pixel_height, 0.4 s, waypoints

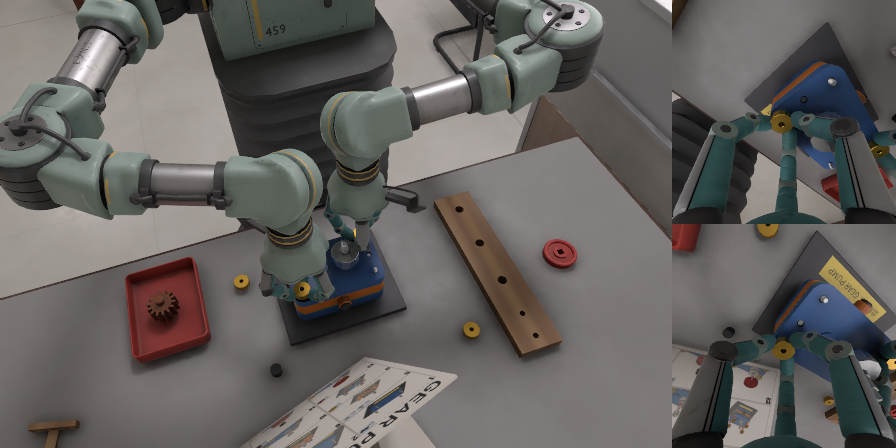R -82 671 373, 0 100 -1, 91 0 41, 20, tips 0 -19 146, 16 6 146, -12 12 146. L 5 671 474, -1 100 0, 12 0 -99, 17, tips 0 17 144, 13 -15 144, -13 1 144. Base. Camera 763, -4 80 59, 100 5 0

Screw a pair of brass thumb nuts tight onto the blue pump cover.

R301287092500499500486t501516492i474495486m512476487 L357232092500500500486t499485492i488532484m528490487 B500500500
